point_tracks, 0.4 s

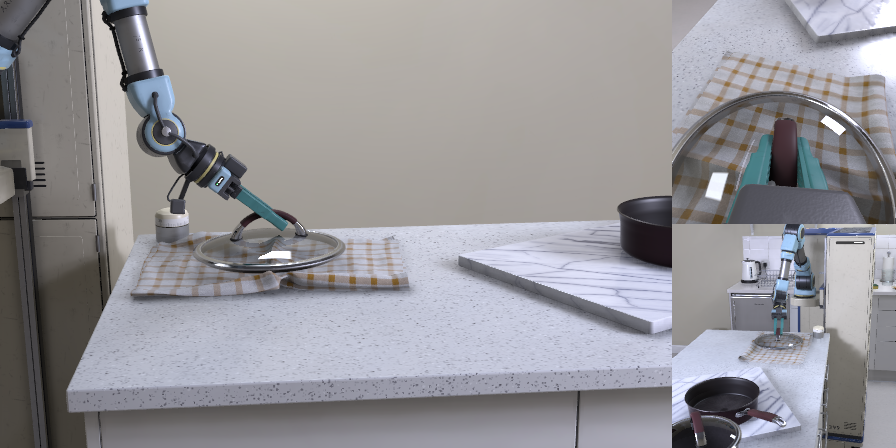R -97 -5 1674, 77 58 28, 18 23 -96, 20. Camera 477, -1 -97 -24
0: (220.8, 178.1, 1.640)
1: (276.1, 217.2, 1.693)
2: (279.1, 222.8, 1.655)

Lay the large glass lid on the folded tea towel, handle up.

0: (220.7, 189.4, 1.644)
1: (276.5, 229.8, 1.688)
2: (277.9, 232.6, 1.669)
